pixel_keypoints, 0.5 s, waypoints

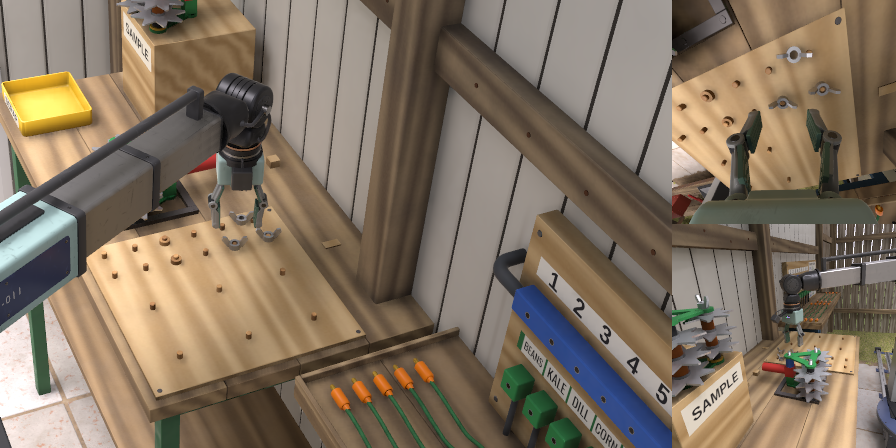R -163 -10 1842, -10 78 62, 98 -1 17, 56. Base. Camera 1184, 10 -78 -62

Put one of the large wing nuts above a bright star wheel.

R402430514376517513422516513 B500500500
